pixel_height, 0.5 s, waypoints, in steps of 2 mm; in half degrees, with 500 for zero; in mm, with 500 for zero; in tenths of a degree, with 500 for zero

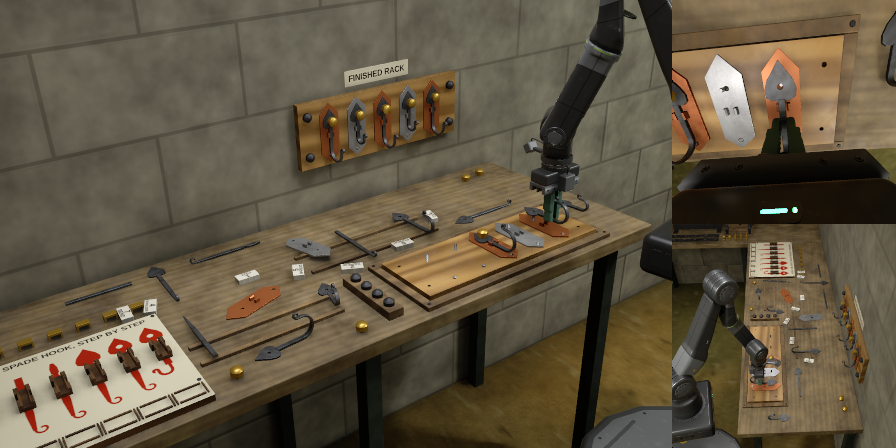R 468 715 1484, 0 100 0, 85 0 53, 9. Base. Camera 1572, -2 43 90, 100 5 0

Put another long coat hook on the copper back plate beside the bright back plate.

R550218424500500500492
